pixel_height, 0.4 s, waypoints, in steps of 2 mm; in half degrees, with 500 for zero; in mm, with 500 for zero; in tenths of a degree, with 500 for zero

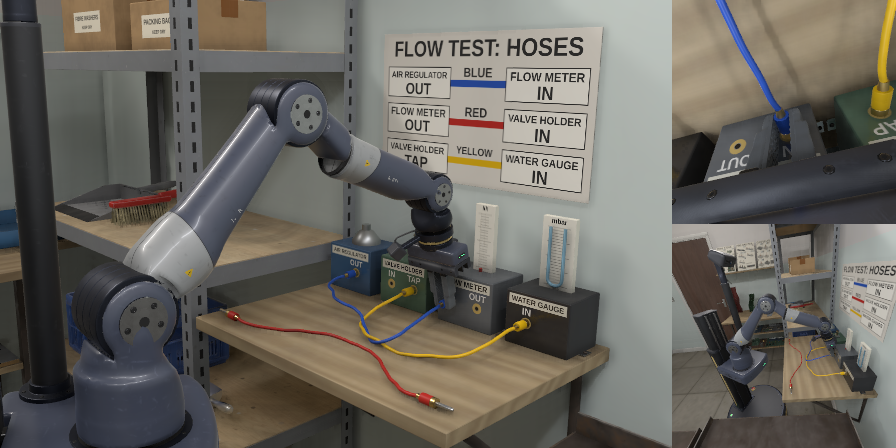R 209 433 1315, 20 96 18, -68 0 73, 14. Base. Camera 1345, 0 21 98, 100 -1 0

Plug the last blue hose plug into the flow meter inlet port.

R443299456500500500520
